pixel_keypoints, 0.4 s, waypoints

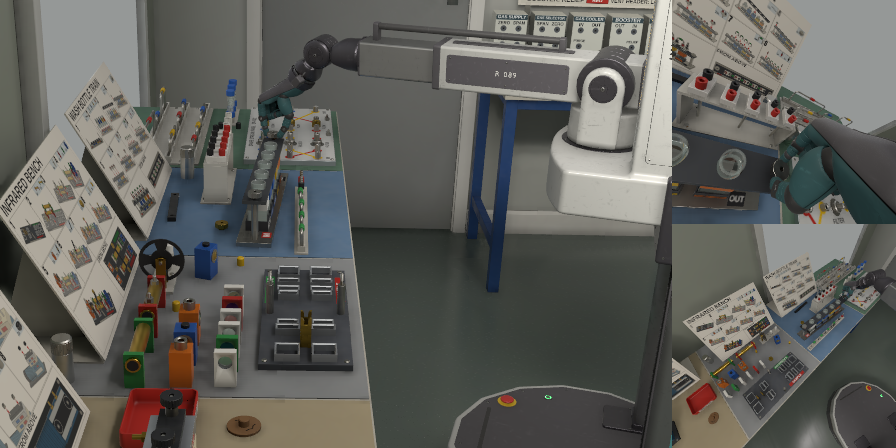R -145 -215 2420, -3 93 37, -91 -18 38, 3, tips 15 31 121, 15 66 122, 7 32 71, -8 28 65, -17 31 57. Base. Camera 849, 3 -92 -38

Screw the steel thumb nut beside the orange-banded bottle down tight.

R438287500438364499437360501t502509497i501491498m500500499r500500499l500500500 B500500500
